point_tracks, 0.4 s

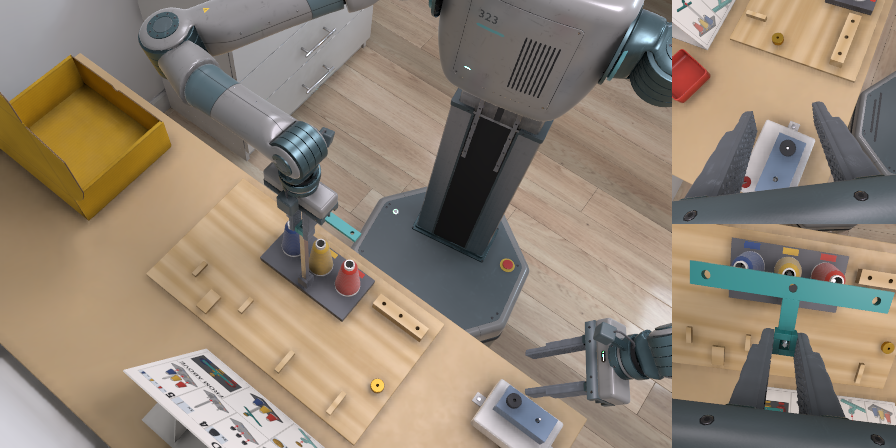R -64 8 1249, -2 47 88, 78 56 -27, 21. L 350 262 1163, -59 30 75, 14 -88 46, 58. Camera 1403, 2 -46 -89
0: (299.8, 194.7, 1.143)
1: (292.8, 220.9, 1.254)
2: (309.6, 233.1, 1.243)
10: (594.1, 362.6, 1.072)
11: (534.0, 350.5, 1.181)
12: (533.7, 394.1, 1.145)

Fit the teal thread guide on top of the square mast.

0: (300.2, 197.9, 1.153)
1: (297.5, 226.6, 1.262)
2: (305.7, 232.6, 1.256)
10: (594.0, 362.5, 1.072)
11: (533.9, 350.4, 1.181)
12: (533.7, 394.0, 1.145)
